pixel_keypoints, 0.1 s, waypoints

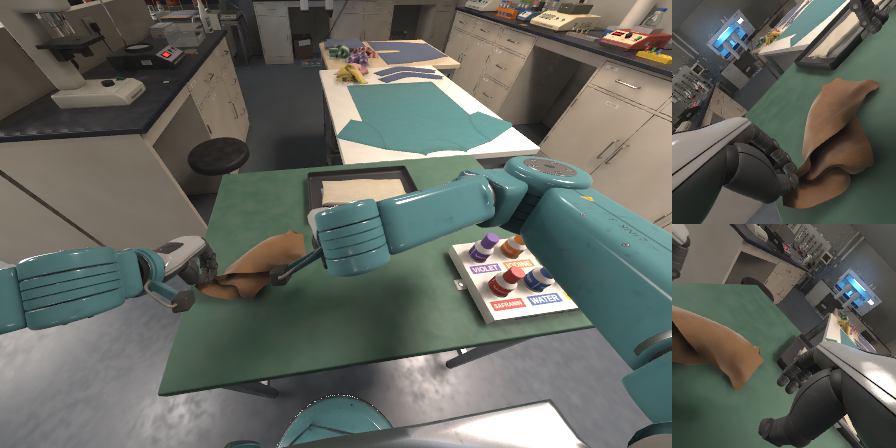R -25 52 449, -1 60 80, -24 -78 58, 45, tips 15 17 124, 21 77 125, 4 77 125. L -256 103 449, 0 63 78, 2 78 -63, 0, tips 16 -42 123, 21 -56 125, 4 -53 124. Base. Head -8 50. Camera 1262, 0 -64 -77

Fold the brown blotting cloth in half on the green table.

R467483538476561528471517533t500500500i500500500m500500500 L339525500370584496375566504t500492497i499508497m500501500 B500500500 E499500
